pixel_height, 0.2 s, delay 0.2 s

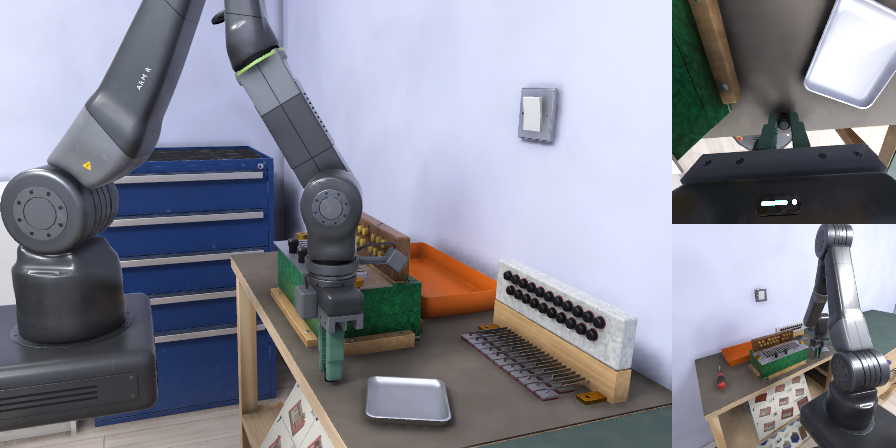R -2 367 725, 0 100 0, 33 0 -94, 17. Base. Camera 387, 0 23 97, 100 -1 0

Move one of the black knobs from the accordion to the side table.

R330365019500500500516
